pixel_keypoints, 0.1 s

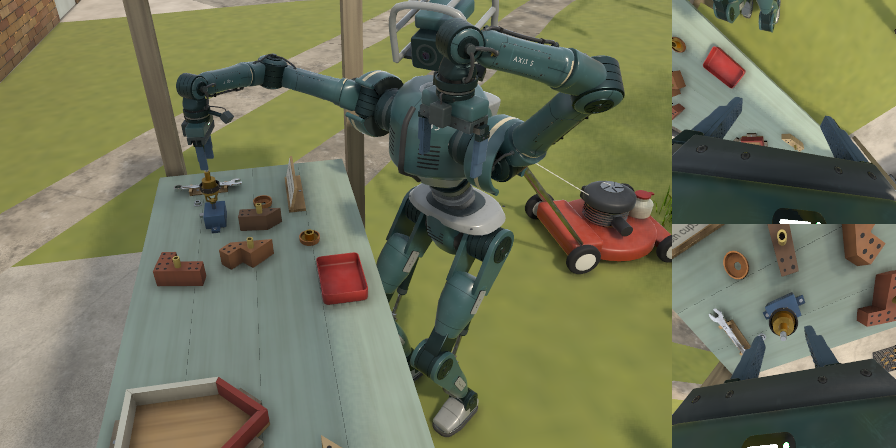R -353 -175 1516, 4 82 57, -4 57 -82, 56. L 204 -118 998, 4 82 58, 63 42 -65, 110. Base. Camera 919, -4 -82 -57

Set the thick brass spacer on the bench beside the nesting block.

R364362516374410515368430516 L617306500 B500500500
